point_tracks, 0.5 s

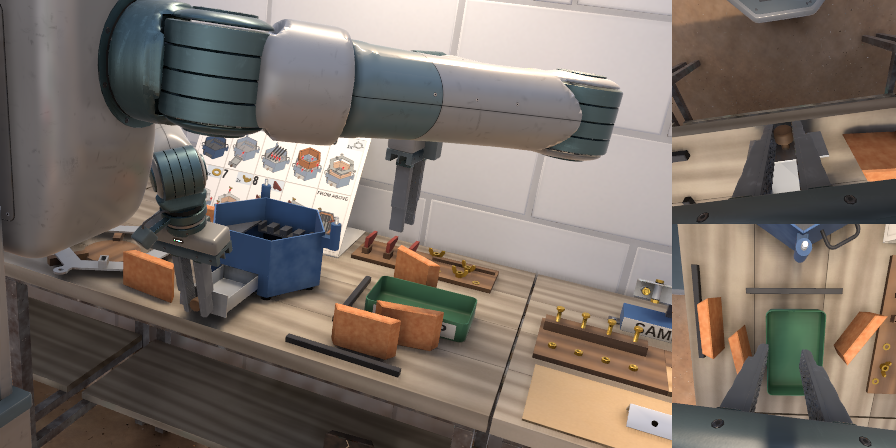R 118 -6 1195, -11 93 35, 47 -26 84, 39. L -231 136 1134, 0 82 58, -92 -22 31, 21. Base. Camera 589, 11 -93 -35
0: (411.7, 153.9, 1.153)
1: (394.9, 223.9, 1.170)
2: (407.9, 215.3, 1.220)
10: (188.5, 247.1, 1.065)
11: (186.8, 300.9, 1.141)
12: (207.7, 307.2, 1.128)
base: (0.000, 0.000, 0.000)

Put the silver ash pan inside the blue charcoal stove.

0: (411.5, 153.9, 1.153)
1: (394.9, 223.9, 1.170)
2: (407.9, 215.2, 1.220)
10: (199.7, 241.5, 1.093)
11: (200.0, 294.7, 1.168)
12: (215.6, 299.4, 1.158)
